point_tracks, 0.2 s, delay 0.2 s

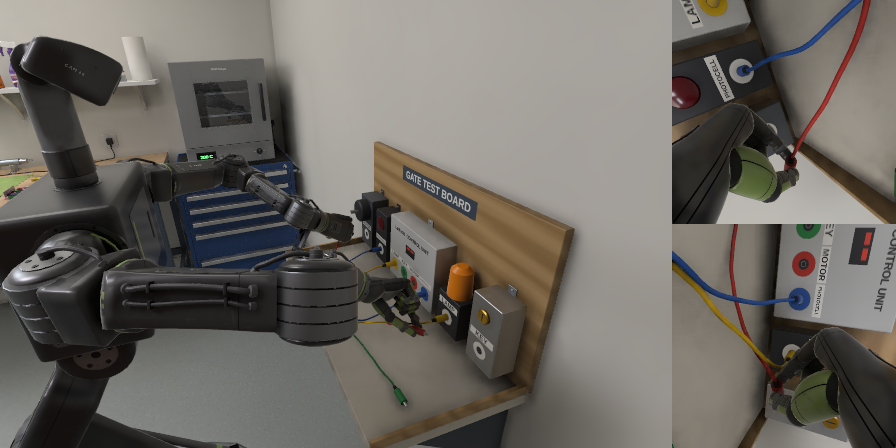R 160 211 743, 64 75 -18, 62 -36 69, 2, tips 14 35 124, 16 58 126, 7 44 64, -10 41 57, -21 41 52. L 16 37 1133, 8 10 99, -96 -27 11, 1, tips 15 -35 124, 16 -58 126, 7 -44 63, -9 -41 57, -21 -41 52. Base. Camera 585, -4 -91 -42
0: (374.8, 280.2, 0.765)
1: (410.4, 328.6, 0.736)
2: (415.4, 322.8, 0.751)
3: (0.014, 0.035, 0.124)
4: (0.016, 0.058, 0.126)
5: (0.007, 0.044, 0.064)
6: (-0.010, 0.041, 0.057)
7: (-0.021, 0.041, 0.052)
10: (337.2, 231.7, 1.014)
11: (336.8, 233.8, 1.135)
12: (343.4, 235.7, 1.132)
13: (0.015, -0.035, 0.124)
14: (0.016, -0.058, 0.126)
15: (0.007, -0.044, 0.063)
16: (-0.009, -0.041, 0.057)
17: (-0.021, -0.041, 0.052)
base: (0.000, 0.000, 0.000)

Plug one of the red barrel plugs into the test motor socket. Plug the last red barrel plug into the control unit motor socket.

0: (363.4, 268.0, 0.787)
1: (403.2, 307.9, 0.778)
2: (405.3, 302.4, 0.794)
3: (0.016, 0.049, 0.120)
4: (0.019, 0.044, 0.121)
5: (0.007, 0.045, 0.063)
6: (-0.011, 0.043, 0.055)
7: (-0.022, 0.042, 0.051)
10: (333.4, 229.2, 1.012)
11: (340.1, 229.9, 1.130)
12: (345.6, 233.0, 1.125)
13: (0.017, -0.048, 0.120)
14: (0.018, -0.046, 0.122)
15: (0.007, -0.045, 0.063)
16: (-0.010, -0.043, 0.056)
